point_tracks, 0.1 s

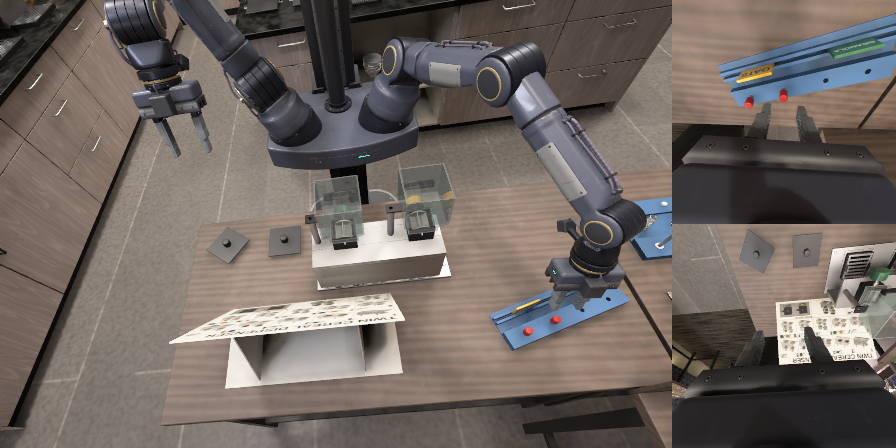R -293 -153 668, 14 80 58, 99 -12 -7, 56. L 485 167 695, 12 75 65, 99 -6 -11, 36. Base. Camera 832, -13 -55 -83
0: (163.9, 85.3, 0.598)
1: (172.1, 149.8, 0.670)
2: (208.2, 144.6, 0.665)
10: (587.3, 264.1, 0.616)
11: (579.7, 301.6, 0.692)
12: (551.4, 302.6, 0.698)
base: (0.000, 0.000, 0.000)

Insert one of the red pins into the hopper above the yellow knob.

0: (163.8, 85.3, 0.598)
1: (172.1, 149.8, 0.670)
2: (208.2, 144.5, 0.665)
10: (582.3, 273.1, 0.632)
11: (575.4, 308.4, 0.708)
12: (547.8, 309.3, 0.714)
